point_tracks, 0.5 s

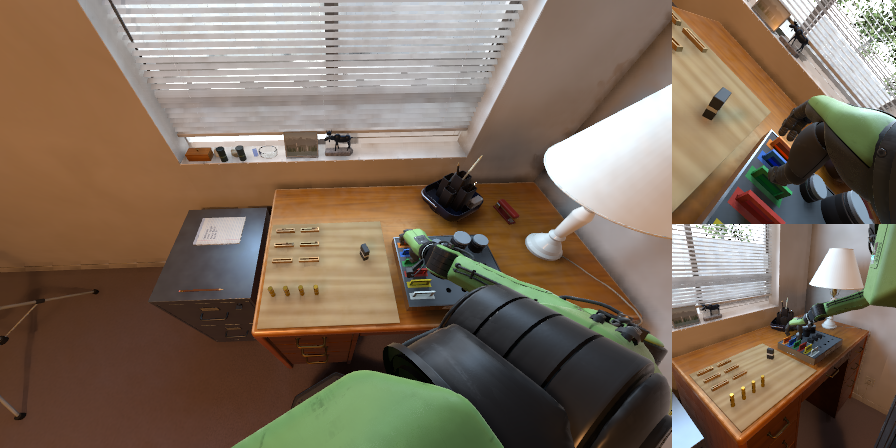R 245 89 811, 9 43 90, -24 -87 43, 50, tips 15 14 124, 24 79 125, 7 79 125, -10 41 66. Base. Head -28 52. Camera 813, 0 -62 -79
0: (414.7, 235.9, 0.703)
1: (411.2, 258.9, 0.796)
2: (403.6, 240.0, 0.826)
3: (0.015, 0.014, 0.124)
4: (0.024, 0.079, 0.125)
5: (0.007, 0.079, 0.125)
6: (-0.010, 0.041, 0.066)
base: (0.000, 0.000, 0.000)
head: (-0.488, 0.907)

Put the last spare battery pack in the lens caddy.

0: (372.1, 228.4, 0.733)
1: (379.9, 252.0, 0.818)
2: (371.9, 235.2, 0.853)
3: (0.015, 0.015, 0.124)
head: (-0.485, 0.907)
